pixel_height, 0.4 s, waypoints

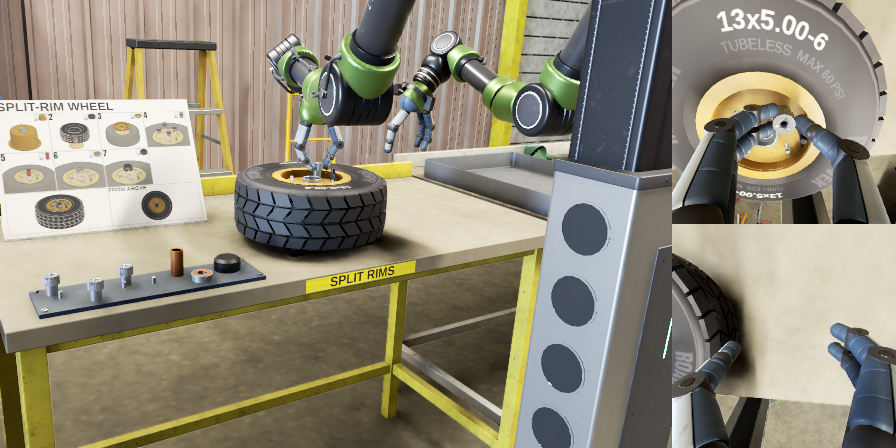R 179 249 1529, -15 98 16, 74 0 67, 99, tips 0 -58 146, 12 58 147, -12 57 147. L -28 277 1399, 0 100 1, 93 0 38, 17, tips 0 19 145, 12 -14 146, -12 -15 146. Base. Camera 436, 1 29 96, 100 -5 0

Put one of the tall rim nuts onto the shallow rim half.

R405144187500500500500t500500500i500500500m500500500 L315155175500499500511t500507500i500492500m500493500 B500500500
